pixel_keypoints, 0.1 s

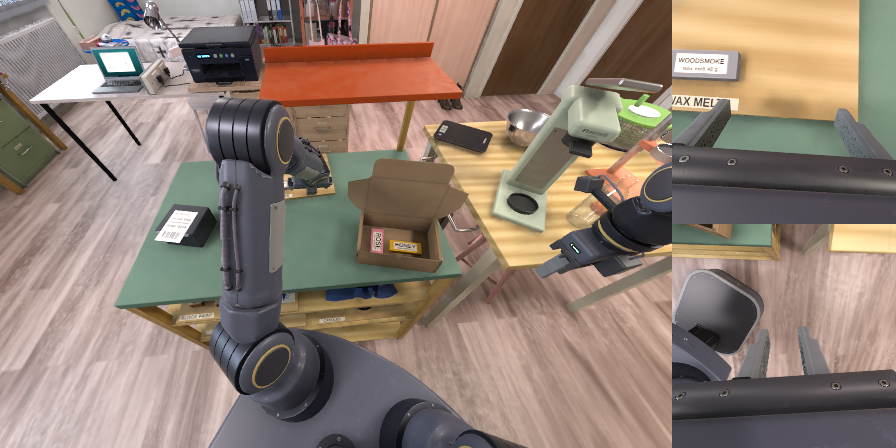R 415 86 462, -1 55 84, 98 -17 13, 30. L -94 -133 850, -17 6 98, 98 -7 17, 110. Base. Camera 650, 0 -62 -79

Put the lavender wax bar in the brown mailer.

R776518499 L476417552489427545455431544 B500500500
